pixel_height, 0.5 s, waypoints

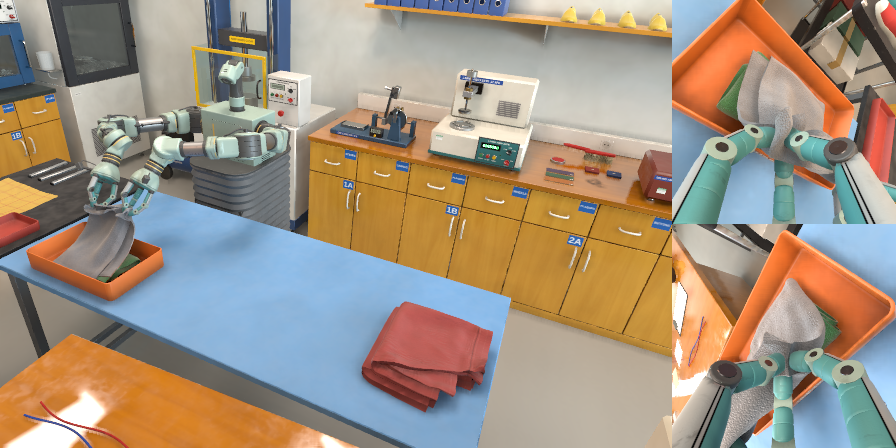R -785 771 1408, -18 70 -69, 27 71 65, 5, tips 0 -5 145, 9 8 146, -13 6 145. L -653 759 1358, -43 70 -56, -54 -70 -46, 6, tips 0 6 146, 9 -9 146, -12 -7 142. Base. Camera 940, 3 50 87, 100 -5 0

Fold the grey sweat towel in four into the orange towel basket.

R092209155499501500531t500528478i465477465m535481469 L125215163500500500529t500469476i462526462m527516478 B500500500
